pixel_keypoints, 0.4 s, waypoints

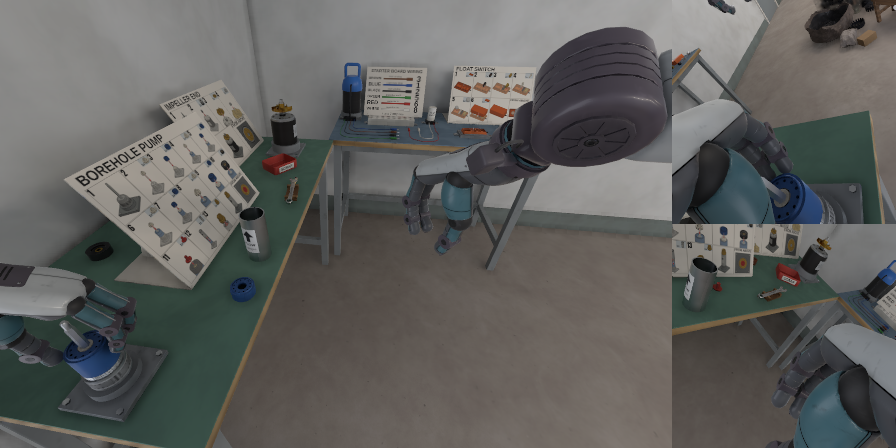R 153 14 451, -1 80 60, -35 -56 75, 34, tips 21 31 153, 34 85 155, 9 85 154. L -367 177 410, 1 80 60, -93 23 -29, 60, tips 21 -18 153, 34 -99 154, 9 -98 154. Base. Camera 494, 0 -80 -60

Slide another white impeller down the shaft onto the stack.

R612408500t500500500i500500500 L187586473207687475279655481t500503500i500497500m500497500 B500500500
